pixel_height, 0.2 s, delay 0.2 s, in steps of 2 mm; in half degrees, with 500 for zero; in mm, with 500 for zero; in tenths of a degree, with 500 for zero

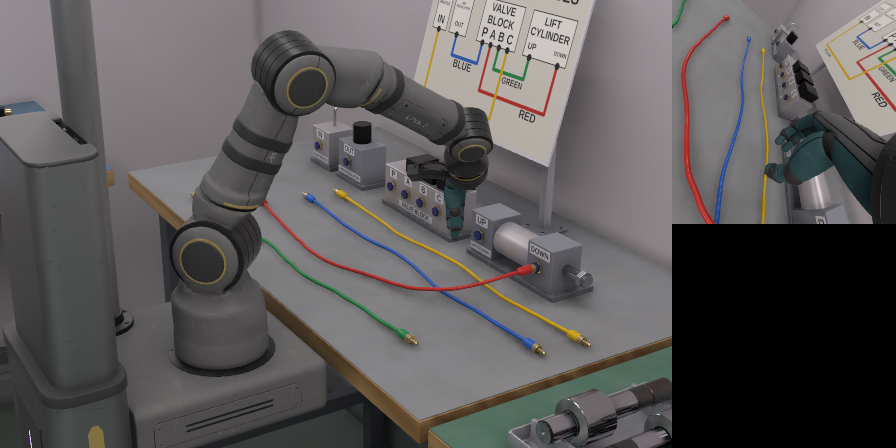R 184 660 1581, 0 100 -1, 11 1 99, 27, tips 13 20 104, 20 59 105, 5 60 105. Base. Camera 1617, 0 38 92, 100 1 0

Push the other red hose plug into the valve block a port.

R406207478500556499500t500500500i500500500m500500500 B500500500
